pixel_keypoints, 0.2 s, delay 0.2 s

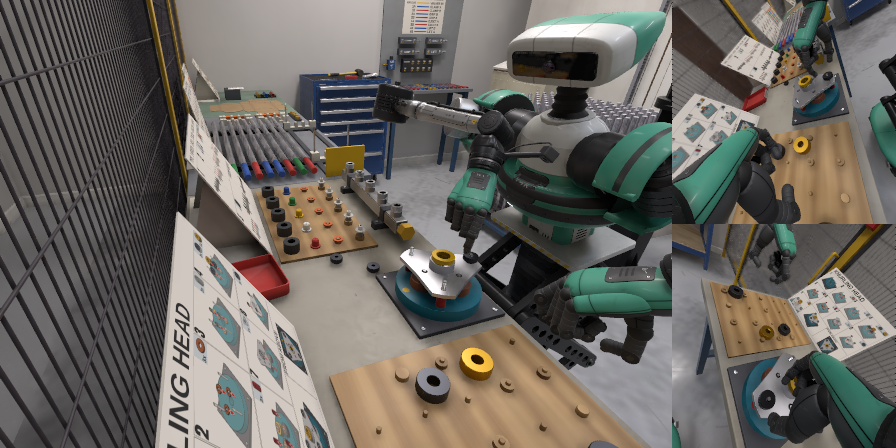R 268 32 707, -2 87 49, -52 41 -75, 27, tips 15 18 124, 15 77 126, 6 43 74, -10 40 66, -21 39 59. L 300 146 441, -1 88 48, 75 33 -57, 23, tips 16 -20 106, 17 -73 107, 6 -44 74, -10 -40 67, -22 -39 60. Base. Camera 480, 1 -88 -48

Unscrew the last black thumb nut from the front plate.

R648446505638520507632538501t500500500i500500500m500501499r500500500l500500500 L777555500762689497718660503t500500500i500500500m500500499r500500500l500500500 B500500500
